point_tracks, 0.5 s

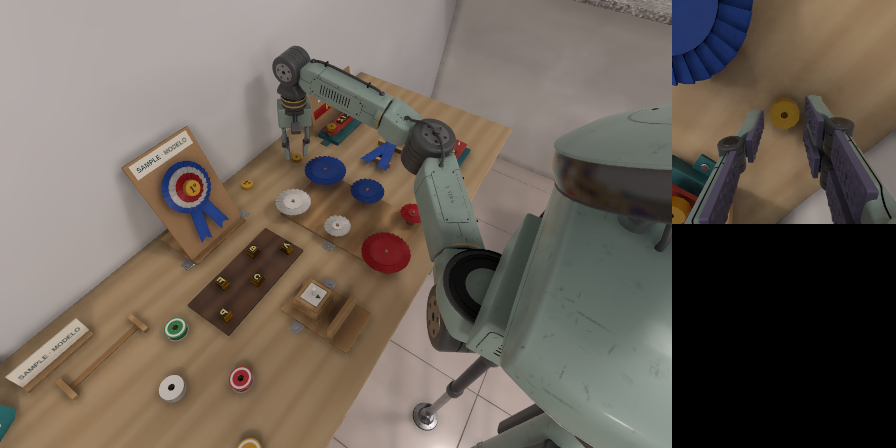R -111 -208 1042, -4 62 78, -99 6 -11, 35. Base. Camera 1586, 4 -62 -78
0: (293.4, 112.0, 0.948)
1: (305.2, 148.3, 1.045)
2: (285.3, 149.1, 1.039)
base: (0.000, 0.000, 0.000)

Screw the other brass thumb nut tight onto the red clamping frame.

0: (293.5, 117.6, 0.961)
1: (305.2, 153.0, 1.057)
2: (285.6, 153.8, 1.052)
